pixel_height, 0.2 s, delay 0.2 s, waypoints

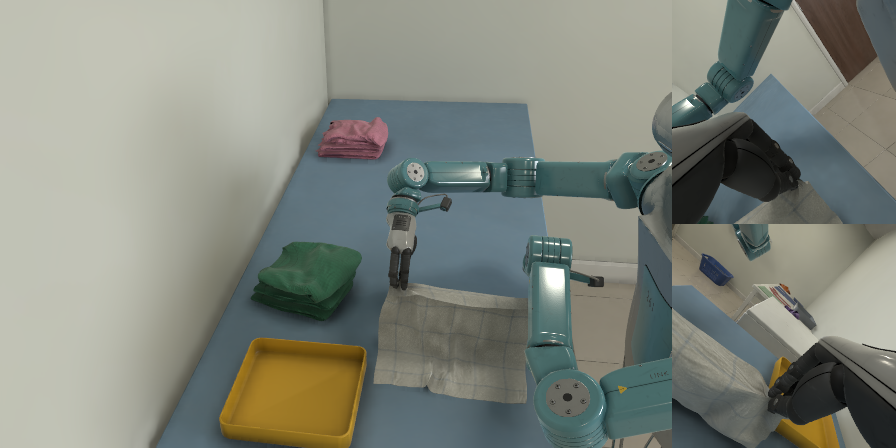R 98 817 1119, -7 96 -26, -25 -27 -93, 0, tips 14 38 124, 21 50 125, 4 49 125. L 362 817 1068, 3 99 16, -16 16 -97, 0, tips 12 -39 124, 21 -44 123, 8 -49 124. Base. Camera 966, -2 52 86, 100 4 0

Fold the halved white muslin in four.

R401287130498500501500t506535482i497477487m501489494 L537298130503500500501t507466483i497518489m498509495 B500500500
